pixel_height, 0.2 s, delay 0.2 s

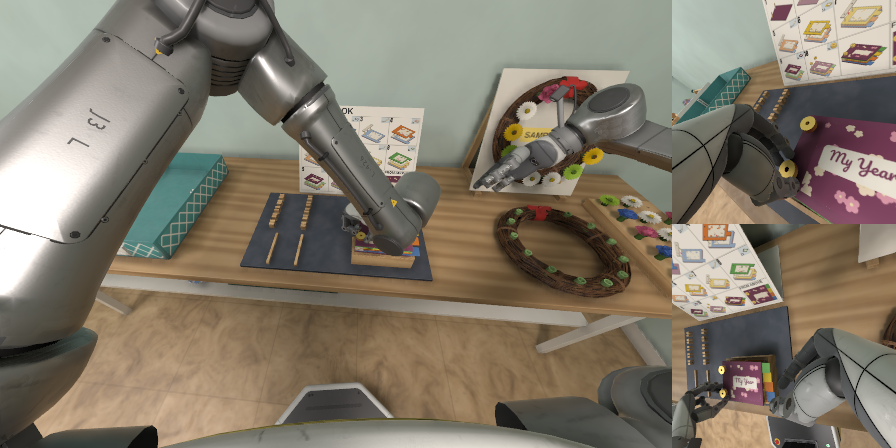R 346 333 429, -83 35 -43, 5 82 57, 5, tips 16 35 135, 17 66 135, 7 47 80, -11 44 71. L 65 467 381, -1 100 0, 70 1 -71, 23, tips 15 -31 135, 26 -71 135, 7 -70 135, -11 -44 71. Base. Head -3 48. Camera 569, 0 75 67, 100 0 0

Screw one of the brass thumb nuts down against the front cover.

R482181236500500500501t500500500i500500500m500500500r500500500 L360233102500518499495t500500499i500505500m500501500r500500499 B500500500
